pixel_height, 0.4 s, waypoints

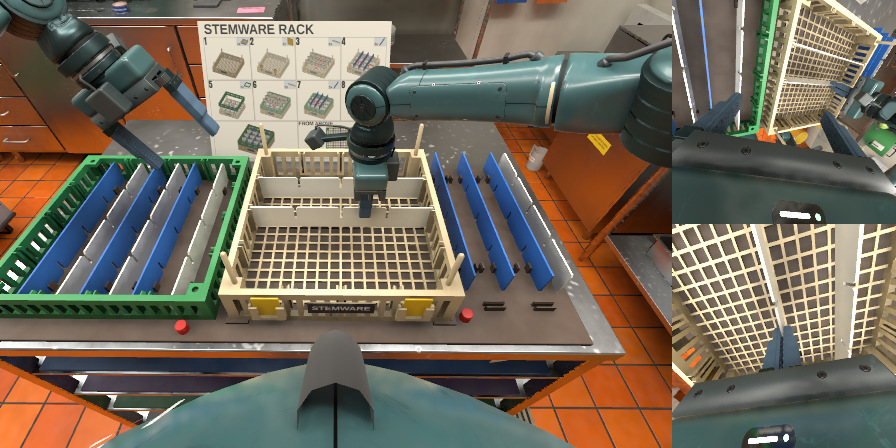R 51 418 412, 0 100 0, 1 0 100, 2. L -230 285 416, 50 87 0, 87 -50 0, 110. Base. Head 0 48. Camera 504, 0 74 67, 100 0 0

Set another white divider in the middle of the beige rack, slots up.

R364209083500500500498 L180143219 B500500500 E500500
